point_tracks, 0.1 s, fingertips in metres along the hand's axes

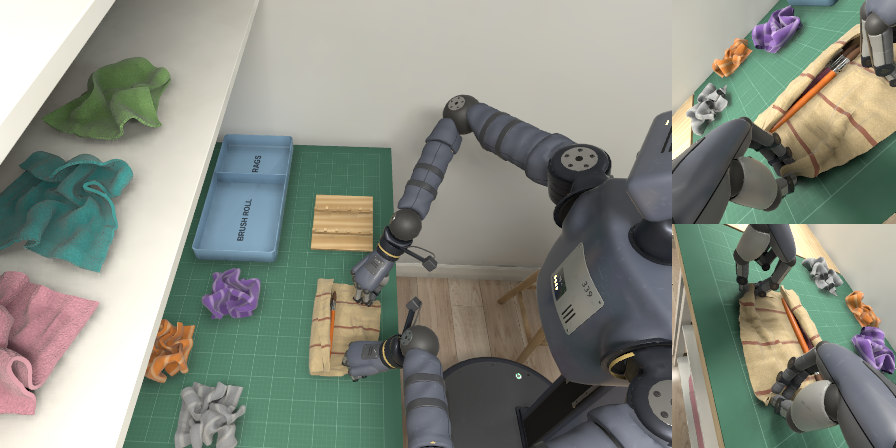R 87 185 1191, 0 63 77, -77 49 -40, 0, tips 16 42 122, 23 56 124, 6 57 124, -10 43 57, -22 41 52. L 62 324 1078, 1 63 77, 98 16 -15, 2, tips 15 -40 123, 24 -57 125, 7 -56 124, -10 -42 58, -22 -42 52. Base. Camera 1840, 0 -63 -78
0: (373.0, 270.3, 1.098)
1: (372.9, 294.8, 1.195)
2: (366.9, 299.2, 1.187)
3 thumb: (0.016, 0.042, 0.122)
4 index: (0.023, 0.056, 0.124)
5 middle: (0.006, 0.057, 0.124)
6 ring: (-0.010, 0.043, 0.057)
7 little: (-0.022, 0.041, 0.052)
10: (364.4, 343.0, 0.985)
11: (367.3, 367.2, 1.076)
12: (357.8, 365.2, 1.080)
13 thumb: (0.015, -0.040, 0.123)
14 index: (0.024, -0.057, 0.125)
15 middle: (0.007, -0.056, 0.124)
16 ring: (-0.010, -0.042, 0.058)
17 little: (-0.022, -0.042, 0.052)
base: (0.000, 0.000, 0.000)

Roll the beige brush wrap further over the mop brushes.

0: (373.0, 269.5, 1.096)
1: (373.0, 293.7, 1.194)
2: (366.8, 298.2, 1.185)
7 little: (-0.021, 0.041, 0.051)
10: (364.4, 342.8, 0.982)
11: (366.9, 367.0, 1.074)
12: (358.2, 365.2, 1.077)
13 thumb: (0.016, -0.042, 0.122)
14 index: (0.023, -0.055, 0.124)
15 middle: (0.006, -0.055, 0.123)
16 ring: (-0.011, -0.042, 0.058)
17 little: (-0.021, -0.041, 0.053)
